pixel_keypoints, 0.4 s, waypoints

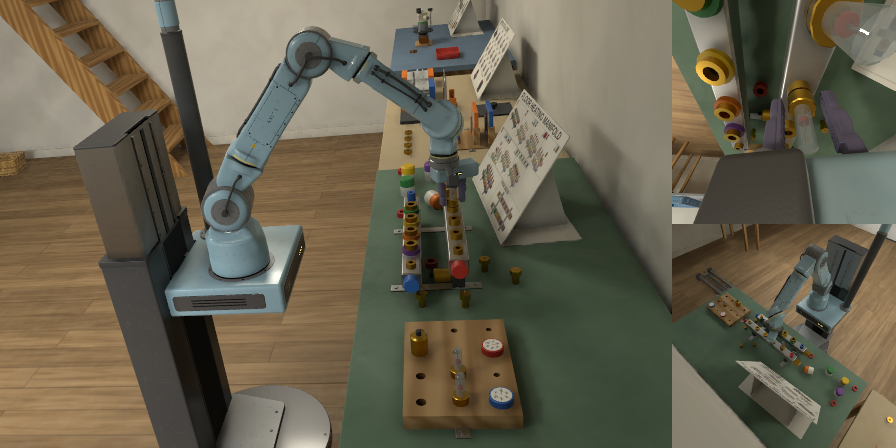R 258 -56 1488, 11 89 45, 96 -21 19, 36. Base. Camera 1591, -11 -89 -44

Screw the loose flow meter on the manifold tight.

R608392498605465499613461497
